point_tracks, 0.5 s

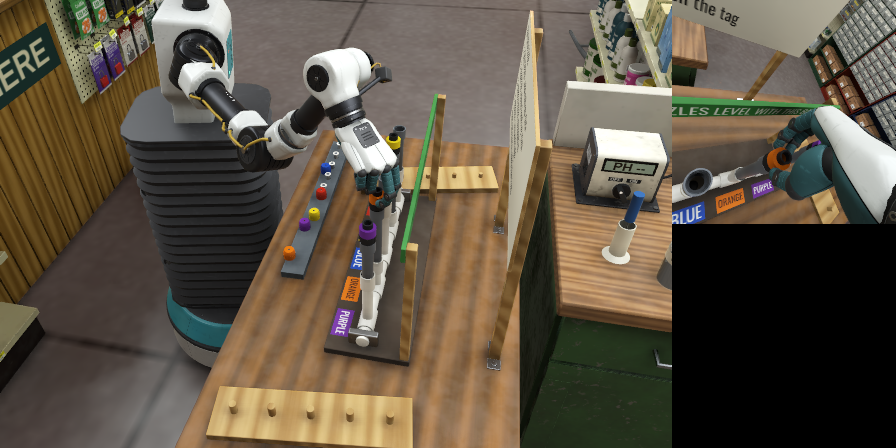R 72 -53 1027, 4 76 65, 60 51 -62, 22, tips 15 28 124, 25 65 125, 6 65 125, -10 43 56, -22 42 51. Base. Camera 906, -3 -76 -65
0: (376.5, 135.0, 0.949)
1: (368.3, 187.4, 1.040)
2: (383.5, 198.5, 1.014)
3: (0.015, 0.028, 0.124)
4: (0.025, 0.065, 0.125)
5: (0.006, 0.065, 0.125)
6: (-0.010, 0.043, 0.056)
7: (-0.022, 0.042, 0.051)
base: (0.000, 0.000, 0.000)

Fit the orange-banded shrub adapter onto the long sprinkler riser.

0: (375.2, 111.7, 0.930)
1: (363.5, 165.7, 1.026)
2: (388.8, 181.7, 0.985)
3: (0.015, 0.016, 0.124)
4: (0.024, 0.077, 0.126)
5: (0.006, 0.077, 0.125)
6: (-0.010, 0.040, 0.064)
7: (-0.021, 0.040, 0.058)
base: (0.000, 0.000, 0.001)
